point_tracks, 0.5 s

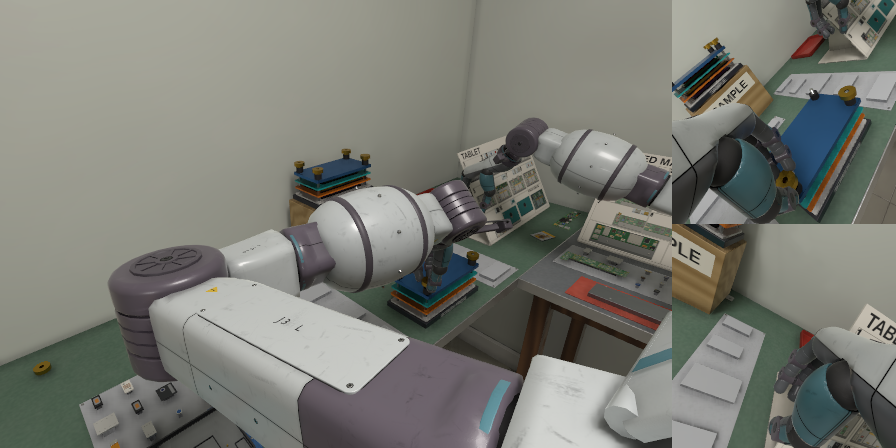R 413 -56 1193, 3 90 43, -52 -35 78, 29, tips 21 33 153, 34 83 154, 9 83 154. L 200 118 871, 3 88 48, 17 47 -86, 19, tips 22 -38 153, 34 -78 154, 9 -77 154. Base. Camera 1466, -3 -90 -44
0: (479.0, 165.5, 1.141)
1: (480.7, 207.0, 1.174)
2: (467.5, 201.7, 1.212)
3: (0.021, 0.033, 0.153)
4: (0.034, 0.083, 0.154)
5: (0.009, 0.083, 0.154)
10: (432.1, 229.5, 0.813)
11: (430.5, 282.8, 0.855)
12: (423.8, 272.3, 0.888)
13: (0.022, -0.038, 0.153)
14: (0.034, -0.078, 0.154)
15: (0.009, -0.077, 0.154)
base: (0.000, 0.000, 0.000)

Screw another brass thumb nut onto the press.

0: (478.9, 165.4, 1.141)
1: (480.6, 207.0, 1.174)
2: (467.5, 201.7, 1.212)
10: (429.9, 230.6, 0.815)
11: (426.5, 281.7, 0.863)
12: (426.0, 275.0, 0.883)
13: (0.024, -0.053, 0.149)
14: (0.032, -0.069, 0.152)
15: (0.009, -0.071, 0.152)
